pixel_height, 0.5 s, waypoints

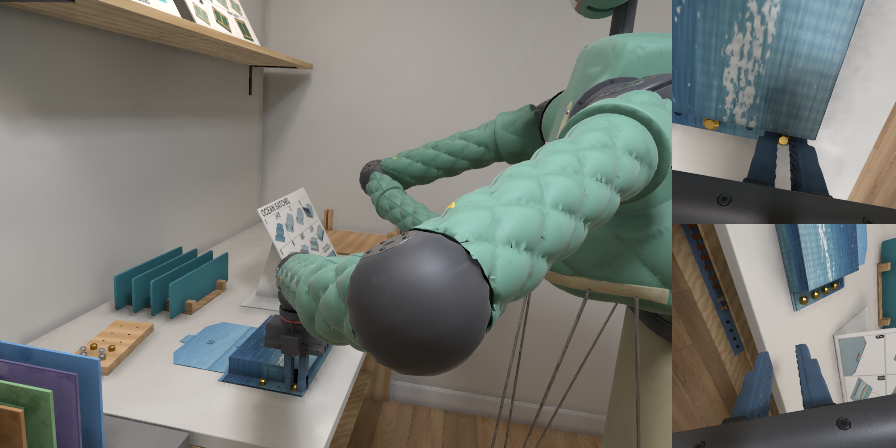R 144 433 1100, -68 71 18, -68 -71 18, 24. L -49 499 865, 0 100 0, 97 0 -25, 13. Base. Camera 517, 1 22 98, 100 -5 0

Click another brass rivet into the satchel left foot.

R388307084 L295382019500500500514
